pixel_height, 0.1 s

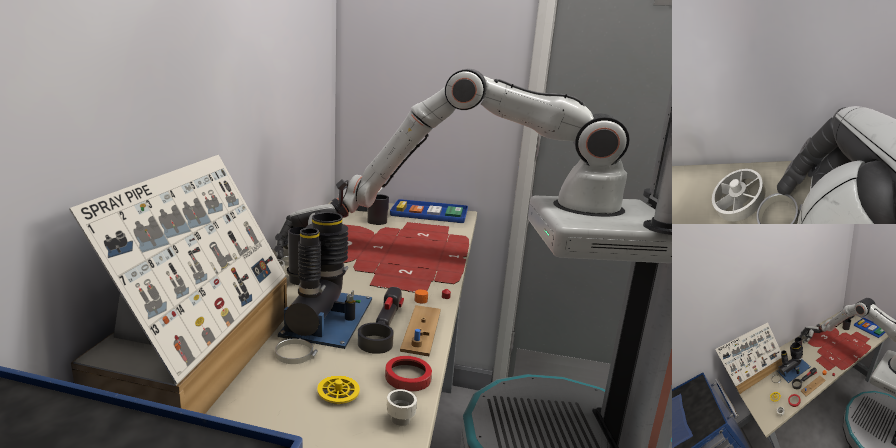R -124 567 1399, -31 69 -65, -90 0 44, 21, tips 23 37 176, 22 98 177, 9 62 96, -14 58 85, -30 58 77. Base. Camera 586, 0 32 95, 100 -1 0

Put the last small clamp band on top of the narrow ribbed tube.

R290255019504500498498t500501499i501500500m500500503r500499501l500499502 B500500500
